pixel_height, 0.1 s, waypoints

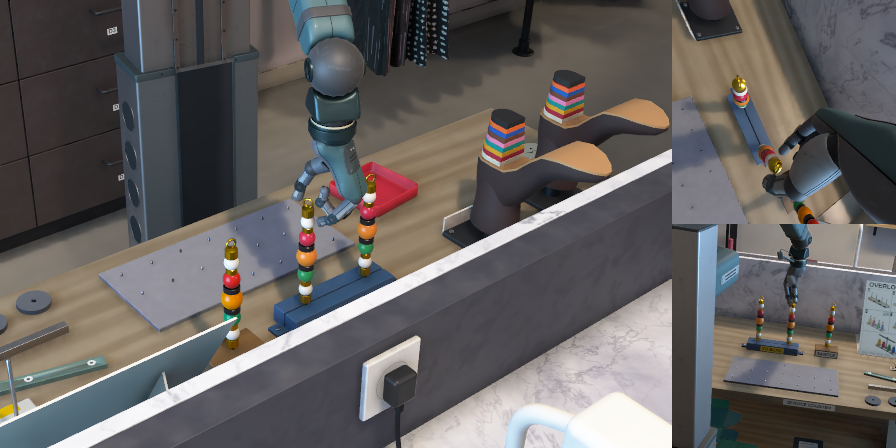R -1 850 1367, -54 80 27, 72 60 -35, 20, tips 16 22 124, 15 71 126, 6 44 74. Base. Camera 1048, 2 54 84, 100 -4 0

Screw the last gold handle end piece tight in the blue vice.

R311205198500417500501t500500500i500501500m500500500 B500500500
